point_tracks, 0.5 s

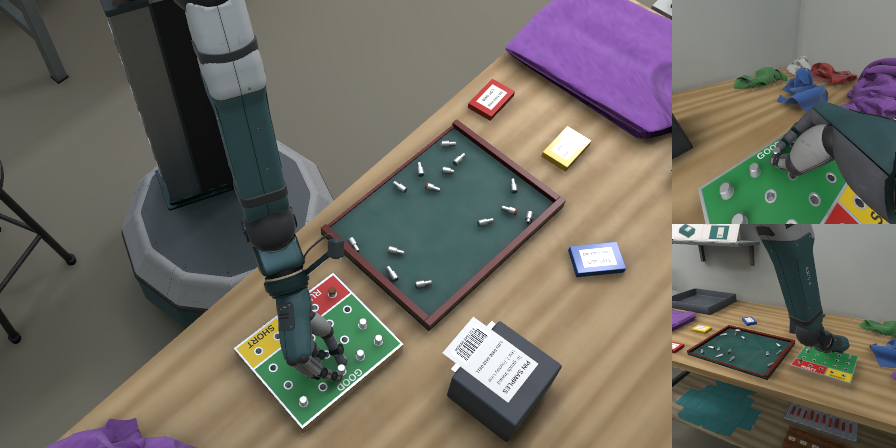R 2 212 1164, 60 60 53, -33 79 -51, 1, tips 14 35 124, 16 58 126, 6 45 67. Camera 1133, -1 -54 -84
0: (284.9, 323.1, 1.100)
1: (338.9, 359.6, 1.169)
2: (334.1, 372.2, 1.158)
3: (0.014, 0.035, 0.124)
4: (0.016, 0.058, 0.126)
5: (0.006, 0.045, 0.067)

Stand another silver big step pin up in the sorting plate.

0: (284.8, 323.7, 1.101)
1: (339.7, 357.5, 1.172)
2: (333.0, 375.3, 1.157)
3: (0.015, 0.029, 0.125)
4: (0.015, 0.064, 0.126)
5: (0.006, 0.043, 0.071)
